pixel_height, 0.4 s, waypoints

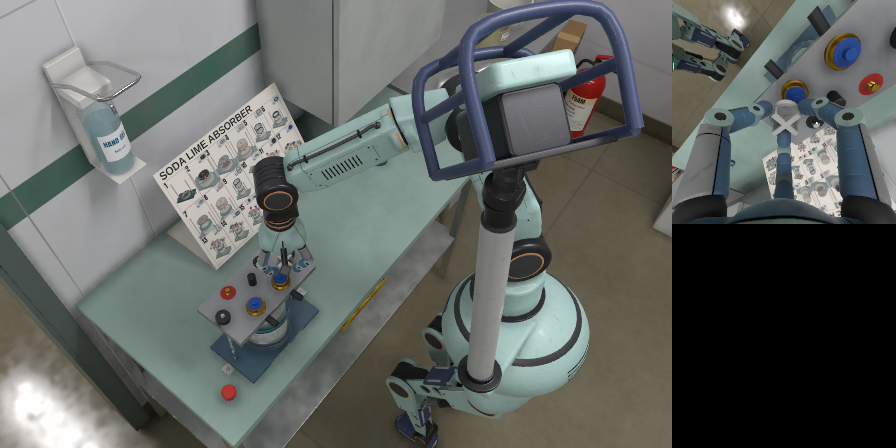R -99 1017 652, 1 100 1, -92 0 38, 34, tips 0 -24 146, 23 14 146, -22 13 146. Base. Camera 1283, 0 80 60, 100 0 0

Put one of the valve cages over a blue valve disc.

R280269258499500501485t500502499i496497498m503498499 B500500500
